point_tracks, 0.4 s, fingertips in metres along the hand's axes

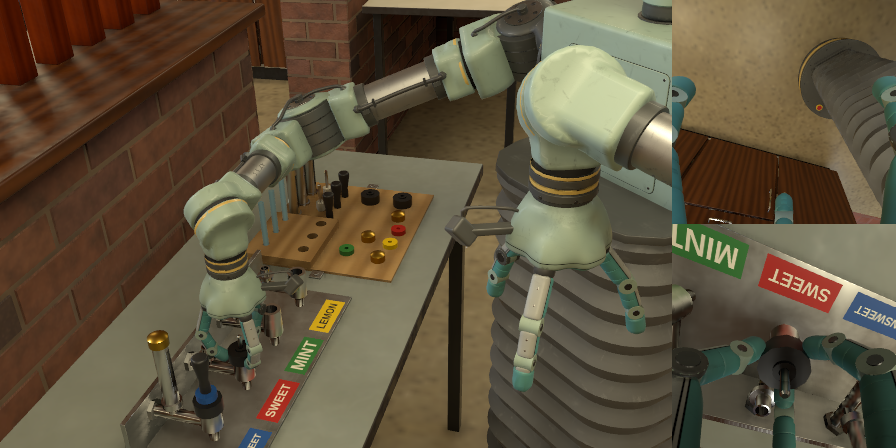R -142 191 1198, 7 86 51, -48 48 -74, 35, tips 0 -25 146, 22 13 146, -22 13 146. L 210 99 780, 7 86 51, -50 -41 76, 142, tips 0 82 147, 71 -41 147, -71 -41 147. Base. Camera 849, -6 -86 -51
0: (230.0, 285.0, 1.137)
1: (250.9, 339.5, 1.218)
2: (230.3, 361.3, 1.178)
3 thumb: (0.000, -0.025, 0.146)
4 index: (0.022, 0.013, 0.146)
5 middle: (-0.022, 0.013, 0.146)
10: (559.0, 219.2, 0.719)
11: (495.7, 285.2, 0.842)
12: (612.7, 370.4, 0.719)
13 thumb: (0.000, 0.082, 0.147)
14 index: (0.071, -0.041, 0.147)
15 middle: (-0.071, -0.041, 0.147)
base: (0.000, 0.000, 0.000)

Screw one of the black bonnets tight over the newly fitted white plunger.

0: (230.7, 284.0, 1.137)
1: (250.6, 338.2, 1.220)
2: (231.0, 361.3, 1.176)
3 thumb: (0.000, -0.027, 0.146)
4 index: (0.024, 0.014, 0.146)
5 middle: (-0.024, 0.014, 0.146)
10: (559.3, 219.2, 0.719)
11: (495.8, 285.3, 0.842)
12: (612.9, 370.5, 0.718)
